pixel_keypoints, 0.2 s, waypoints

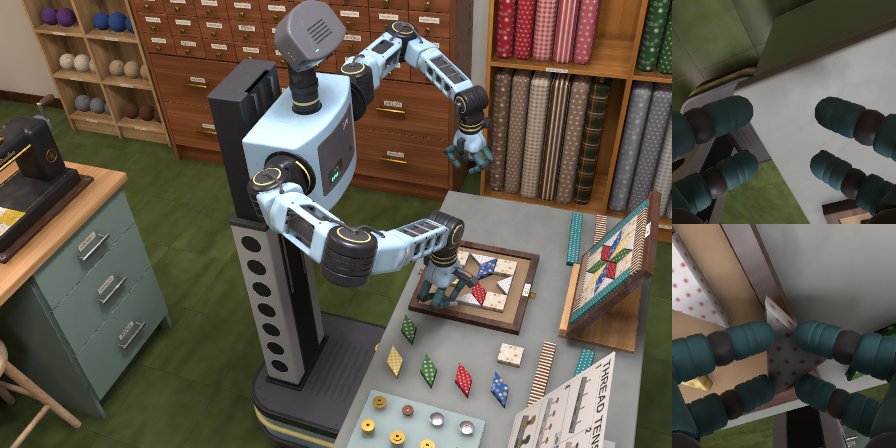R 250 179 1612, 9 76 64, -70 51 -50, 9, tips 19 -12 109, 19 13 109, -19 14 110, -19 -13 109. L 371 -152 1932, 9 76 64, 70 41 -58, 30, tips 19 23 109, 19 -23 109, -19 -23 109, -19 24 110. Base. Camera 1250, -10 -76 -64

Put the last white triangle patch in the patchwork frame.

R606545513607596513605605513t500503498i500493495m500492495r500507496 L632364500639424499622412501t500500500i500500500m500500500r500500500 B500500500
